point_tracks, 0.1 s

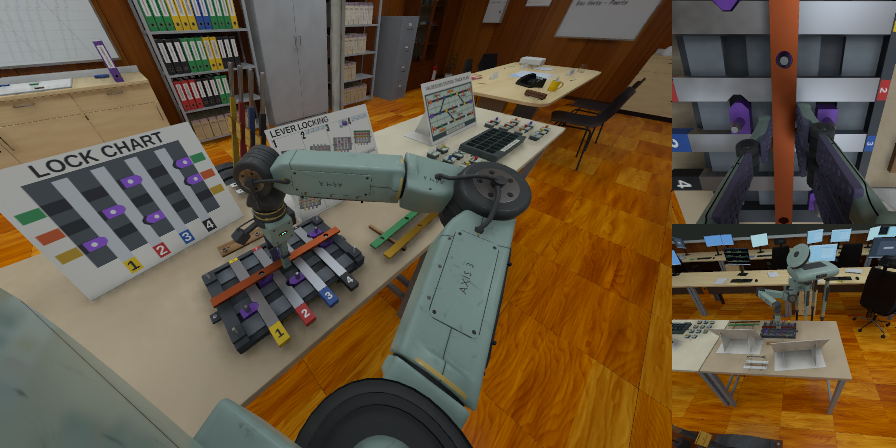R -134 84 562, 0 73 69, -64 -53 56, 22. Base. Camera 515, 0 -73 -68
0: (272.3, 221.6, 0.479)
1: (286.0, 261.7, 0.550)
2: (277.5, 251.6, 0.573)
base: (0.000, 0.000, 0.000)

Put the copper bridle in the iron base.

0: (272.7, 222.9, 0.482)
1: (285.1, 261.3, 0.556)
2: (278.9, 253.8, 0.573)
